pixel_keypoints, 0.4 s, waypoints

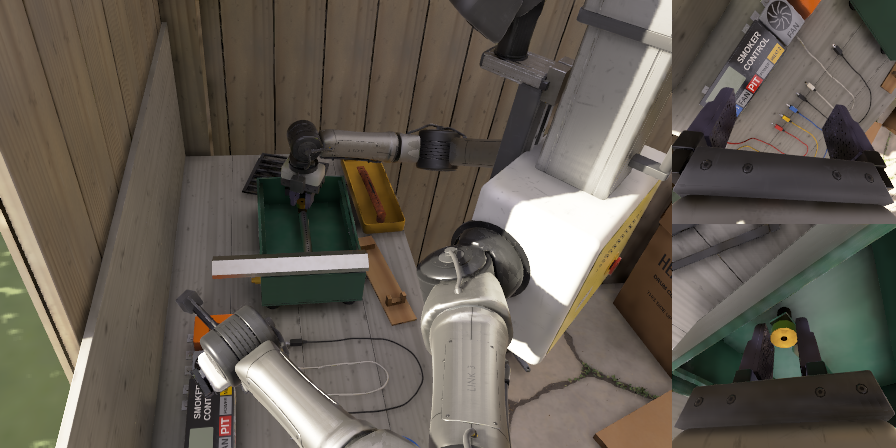R -84 -61 1385, -7 74 67, 96 24 -17, 27. L -149 209 830, -20 36 91, 81 -47 36, 94. Base. Camera 965, 6 -74 -66

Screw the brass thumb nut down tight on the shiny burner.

R467403499464459501467465498 L402688501432677500366740500 B500500500
